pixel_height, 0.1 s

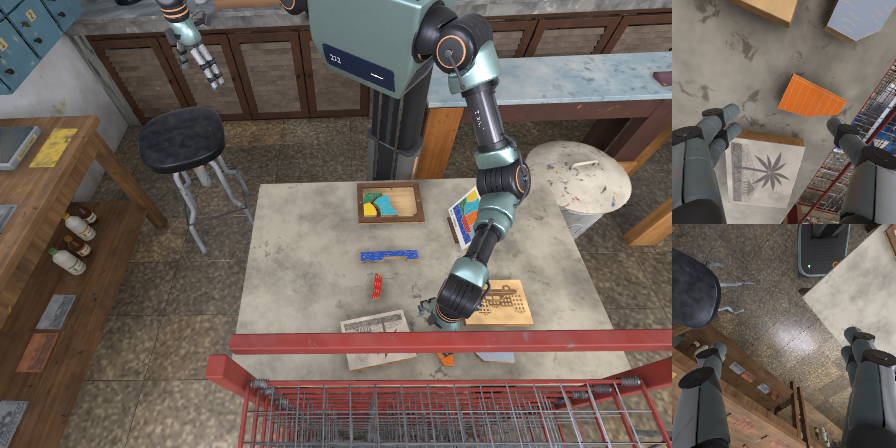R -402 542 885, 0 100 0, 77 0 -64, 126, tips 0 -75 146, 12 74 147, -12 74 147. L 216 905 270, -1 100 0, 29 1 -96, 97, tips 0 57 146, 12 -56 147, -12 -56 147. Base. Camera 968, -4 83 56, 100 5 0

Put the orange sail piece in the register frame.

R200072425 L445339062500530500501t500500500i500499500m500499500 B500500500
